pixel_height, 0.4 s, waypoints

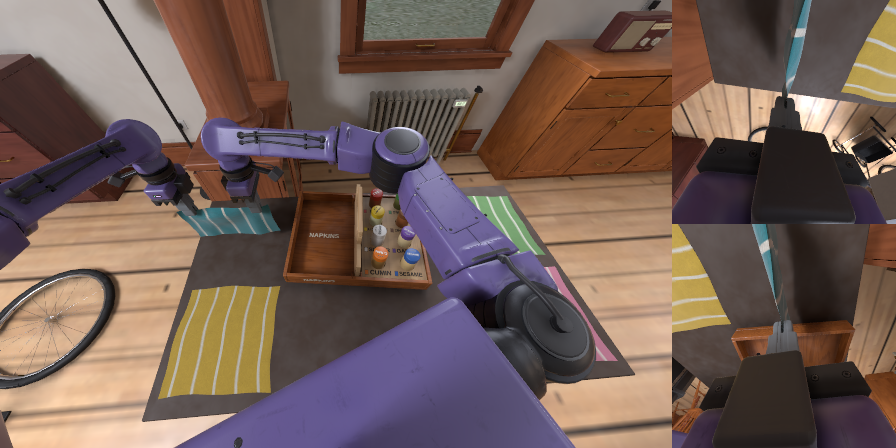R -220 477 390, 0 100 -1, -4 1 100, 2. L -397 478 381, -1 100 -1, 4 -1 -100, 2. Base. Head -25 55. Camera 641, 0 82 57, 100 0 0

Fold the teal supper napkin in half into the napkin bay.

R253202181500500500501 L186205179500500500501 B500500500 E500500
